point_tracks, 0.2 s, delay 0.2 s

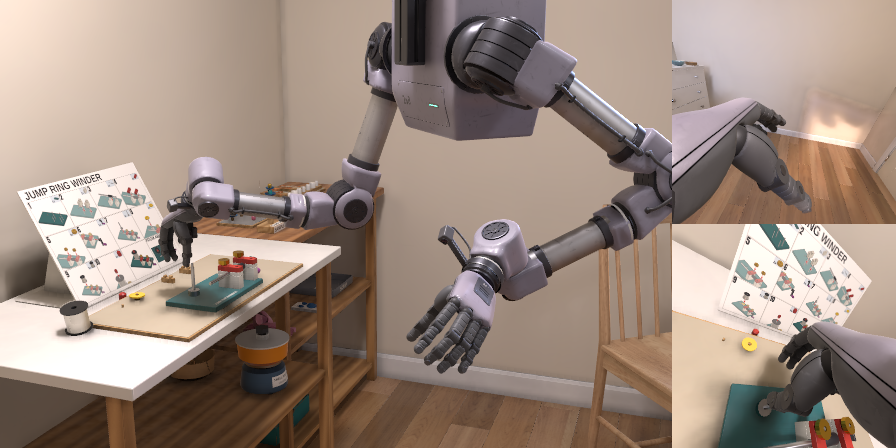R -356 77 1842, 1 97 24, -69 -17 71, 45, tips 15 17 124, 23 78 125, 5 77 125, -11 40 64, -27 38 58. L 123 173 1193, -69 72 0, -7 -6 100, 96, tips 15 12 123, 26 -105 124, 5 -106 125, -16 -106 122, -40 -102 103. Base. Camera 619, -2 -97 -24
0: (173.9, 205.4, 1.813)
1: (185.3, 260.1, 1.819)
2: (169.3, 254.4, 1.865)
3: (0.015, 0.017, 0.124)
4: (0.023, 0.078, 0.125)
5: (0.005, 0.077, 0.125)
6: (-0.011, 0.040, 0.064)
7: (-0.027, 0.038, 0.058)
10: (476.0, 282.6, 1.193)
11: (412.6, 333.9, 1.250)
12: (426.0, 350.4, 1.135)
13: (0.015, 0.012, 0.123)
14: (0.026, -0.105, 0.124)
15: (0.005, -0.106, 0.125)
16: (-0.016, -0.106, 0.122)
17: (-0.040, -0.102, 0.103)
base: (0.000, 0.000, 0.000)

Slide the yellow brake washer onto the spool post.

0: (136.6, 224.5, 1.833)
1: (146.9, 278.9, 1.838)
2: (134.3, 272.0, 1.888)
5: (0.005, 0.077, 0.126)
6: (-0.011, 0.040, 0.066)
7: (-0.027, 0.038, 0.059)
10: (475.7, 282.6, 1.192)
11: (412.3, 333.9, 1.250)
12: (425.6, 350.4, 1.135)
